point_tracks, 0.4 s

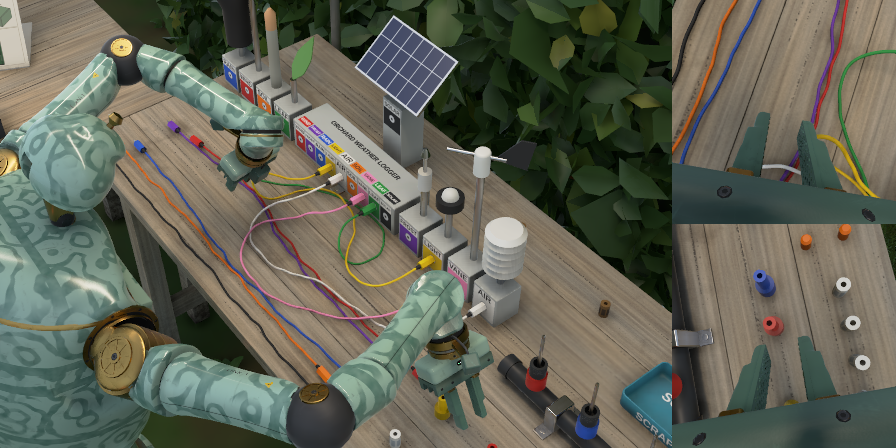R 208 296 1585, 30 89 34, -82 43 -39, 27. L -193 -87 2023, -29 39 88, 73 -50 46, 27. Base. Camera 2279, -3 -71 -71
0: (449.0, 348.3, 1.543)
1: (480.6, 406.2, 1.594)
2: (457.3, 421.4, 1.575)
10: (250.5, 152.0, 1.918)
11: (246.8, 173.5, 2.034)
12: (228.3, 185.0, 2.012)
base: (0.000, 0.000, 0.000)

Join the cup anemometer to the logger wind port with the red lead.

0: (448.0, 345.8, 1.545)
1: (479.8, 403.9, 1.595)
2: (456.5, 419.1, 1.577)
10: (249.8, 151.2, 1.921)
11: (246.4, 172.9, 2.037)
12: (227.8, 184.4, 2.015)
base: (0.017, 0.088, 0.000)
